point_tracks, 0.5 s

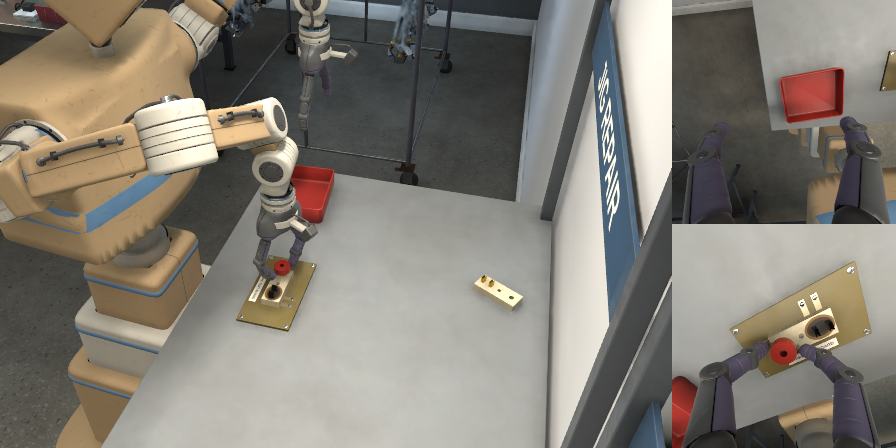R -100 78 1217, -1 77 64, -71 44 -55, 36, tips 0 -26 146, 0 26 146. L -42 -244 1363, 0 77 64, -31 60 -73, 126, tips 0 75 146, 0 -74 147. Base. Camera 1699, 0 -77 -64
0: (278.0, 214.7, 1.141)
1: (292.3, 258.1, 1.232)
2: (269.7, 272.4, 1.202)
3: (0.000, -0.026, 0.146)
4: (0.000, 0.026, 0.146)
10: (313.9, 51.4, 1.287)
11: (302.7, 122.9, 1.309)
12: (326.1, 89.6, 1.417)
13: (0.000, 0.075, 0.146)
14: (0.000, -0.074, 0.147)
base: (0.000, 0.000, 0.000)

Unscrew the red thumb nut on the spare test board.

0: (278.2, 214.7, 1.141)
1: (295.2, 268.5, 1.211)
2: (267.2, 261.8, 1.224)
10: (313.8, 51.4, 1.287)
11: (302.7, 122.9, 1.309)
12: (326.1, 89.5, 1.417)
